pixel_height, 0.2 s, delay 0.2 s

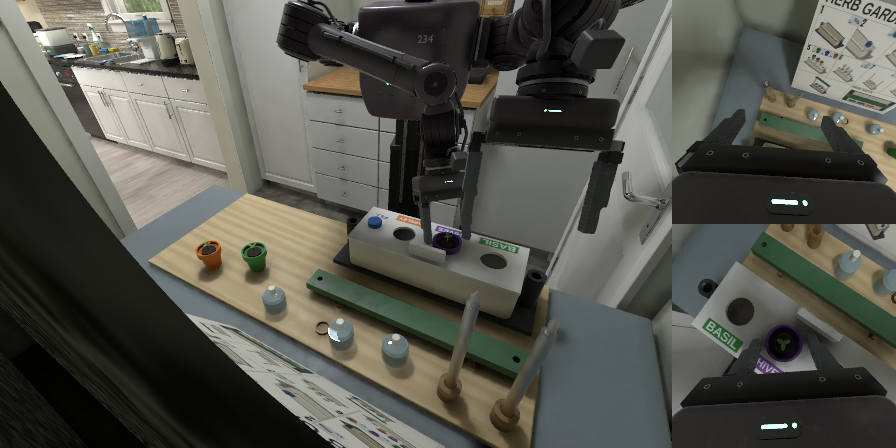R 196 420 511, 7 89 -45, -99 0 -15, 68. L 199 224 302, -15 89 -43, -94 0 33, 110. Base. Camera 549, -4 60 80, 100 6 0

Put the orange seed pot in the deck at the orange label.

R415218162502509501500 L524212326 B500500500
